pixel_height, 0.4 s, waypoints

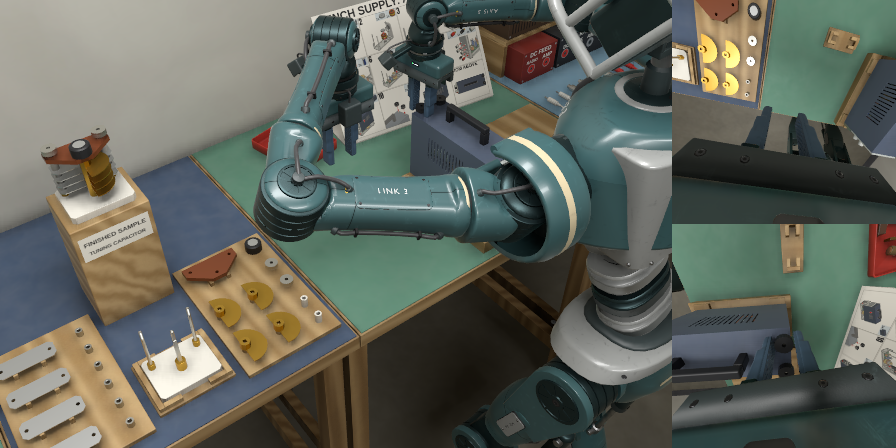R 136 810 1242, 0 100 2, -69 -2 72, 27. L -25 730 991, 0 100 0, 82 0 57, 34. Base. Camera 1001, -3 67 74, 100 4 0

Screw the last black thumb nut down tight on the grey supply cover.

R421105191500500500509 L338151271500500500500 B500500500
